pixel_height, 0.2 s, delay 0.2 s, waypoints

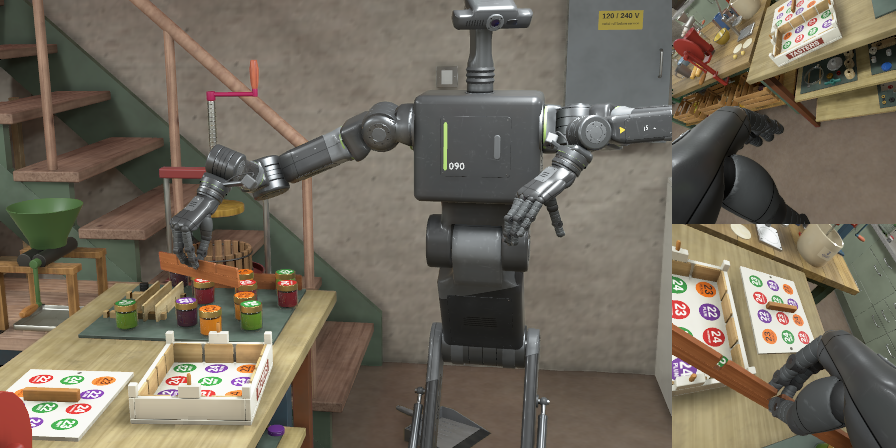R -309 528 1907, 0 100 -1, -71 -1 -71, 0, tips 15 39 124, 24 53 126, 6 54 125, -10 43 56, -22 41 51. L 381 448 1768, 0 100 0, 94 0 34, 96, tips 15 12 123, 21 -106 124, 4 -106 125, -13 -107 122, -28 -104 102. Base. Camera 740, 0 23 97, 100 2 0

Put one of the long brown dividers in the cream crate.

R208264211500481500500t502517494i497490496m500492495r500500500l500500500 L533233292500500501500 B500500500
